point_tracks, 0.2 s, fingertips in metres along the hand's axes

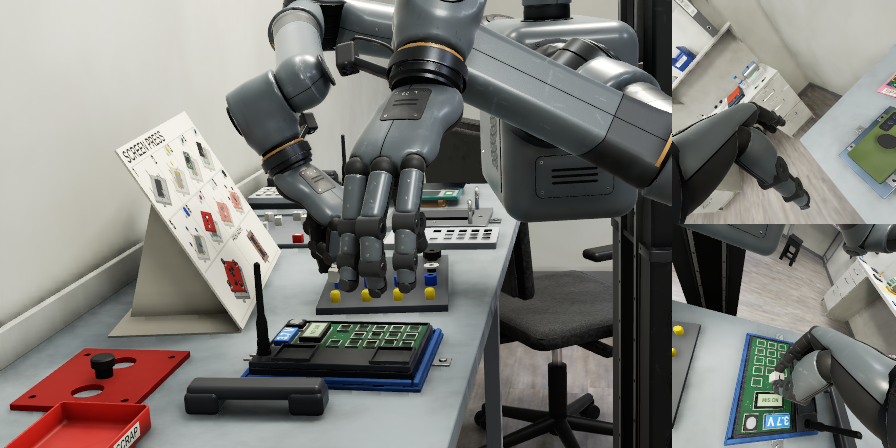R -2 53 1296, 0 92 40, 79 25 -57, 2, tips 17 32 123, 24 57 125, 6 44 69, -13 41 62. L 44 25 810, 8 98 20, 41 -22 88, 96, tips 17 13 122, 29 -106 123, 6 -107 125, -18 -107 121. Base. Camera 460, -6 -97 -23
0: (333.2, 176.8, 1.248)
1: (326.8, 262.3, 1.302)
2: (340.1, 266.9, 1.290)
3 thumb: (0.017, 0.032, 0.123)
4 index: (0.024, 0.057, 0.125)
5 middle: (0.006, 0.044, 0.069)
6 ring: (-0.013, 0.041, 0.062)
10: (380.2, 104.4, 0.785)
11: (415.7, 237.9, 0.861)
12: (362.5, 274.0, 0.759)
13 thumb: (0.017, 0.013, 0.122)
14 index: (0.029, -0.106, 0.123)
15 middle: (0.006, -0.107, 0.125)
16 ring: (-0.018, -0.107, 0.121)
base: (0.000, 0.000, 0.000)

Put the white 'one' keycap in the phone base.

0: (348.0, 196.1, 1.214)
1: (338.4, 283.5, 1.267)
2: (351.9, 287.9, 1.257)
3 thumb: (0.018, 0.036, 0.122)
4 index: (0.024, 0.053, 0.123)
10: (380.4, 104.0, 0.786)
11: (415.8, 237.5, 0.862)
12: (362.6, 273.6, 0.759)
